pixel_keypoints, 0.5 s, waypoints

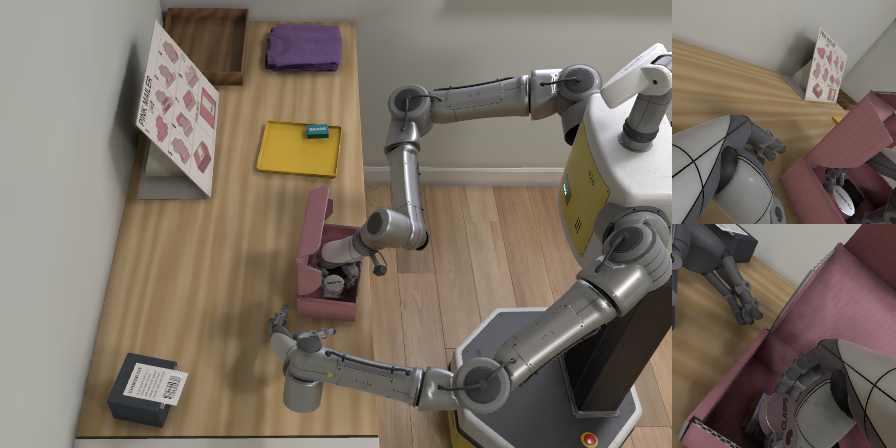R -4 140 1814, -3 65 76, -99 -11 6, 43, tips 14 22 134, 25 79 135, 7 82 135, -12 75 131. L -65 216 1717, 46 -32 83, 88 26 -39, 103, tips 9 8 134, 25 -111 135, 6 -111 135, -12 -111 132. Base. Camera 2292, 3 -65 -76

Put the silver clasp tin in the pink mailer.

R499539500507588501487585500t500503500i500499500m500499500 L442679500493654501448631499t500500500i500500500m500500500r500500500 B500500500
